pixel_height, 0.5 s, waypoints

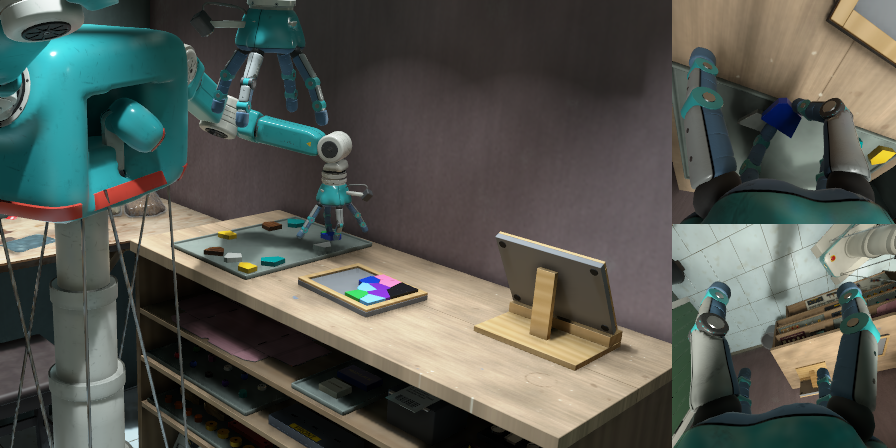R -78 172 1080, 0 100 0, 36 0 93, 126, tips 0 -73 123, 72 0 123, 0 72 123, -72 0 123. L 22 609 1990, 3 100 0, 35 -1 -94, 28, tips 0 20 123, 84 0 118, 0 -21 123, -85 0 118. Base. Camera 676, 1 28 96, 100 -5 0

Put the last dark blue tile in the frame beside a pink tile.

R268110504 L353245067502583498485t500496498i500500500m500507497r496500497 B500500500
